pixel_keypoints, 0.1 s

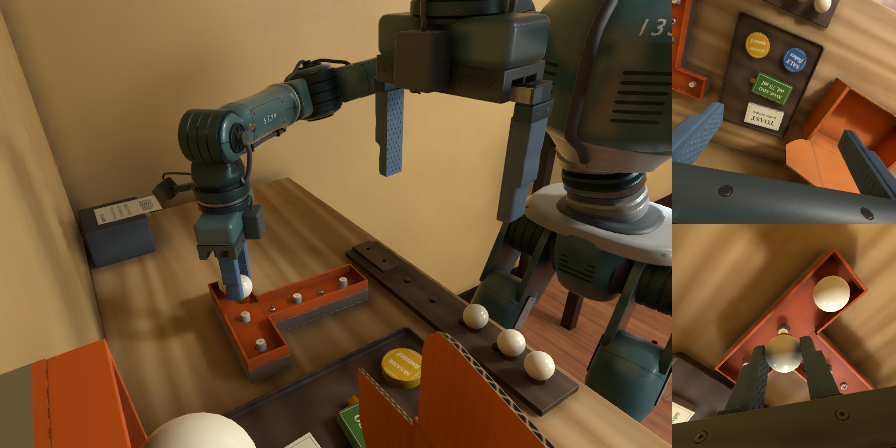R -134 81 623, 4 88 48, 6 -48 88, 31. L 87 -36 362, 4 88 48, 63 35 -69, 110. Base. Camera 452, -4 -88 -48

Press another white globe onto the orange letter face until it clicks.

R392493516403612536406598493 L620188500 B500500500
